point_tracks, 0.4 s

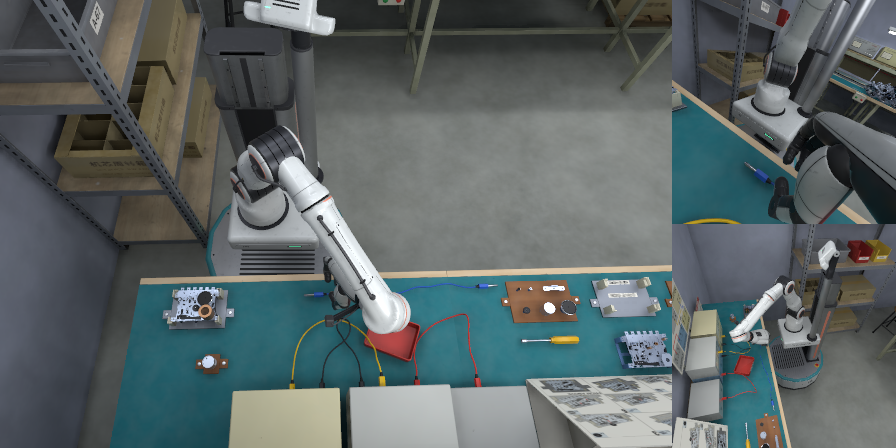R -17 178 1160, -28 41 86, -24 -90 35, 11, tips 24 43 155, 25 90 156, 9 62 105, -14 57 94, -30 56 85. Base. Camera 1164, 1 -44 -90
0: (341.8, 273.8, 1.057)
1: (330.3, 292.6, 1.155)
2: (327.6, 281.9, 1.166)
3: (0.024, 0.043, 0.155)
4: (0.025, 0.090, 0.156)
5: (0.009, 0.062, 0.105)
6: (-0.014, 0.057, 0.094)
7: (-0.030, 0.056, 0.085)
base: (0.000, 0.000, 0.000)

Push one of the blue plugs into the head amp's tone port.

0: (342.1, 274.6, 1.059)
1: (330.6, 293.2, 1.158)
2: (328.1, 282.4, 1.169)
3: (0.023, 0.043, 0.155)
4: (0.025, 0.089, 0.157)
7: (-0.030, 0.055, 0.084)
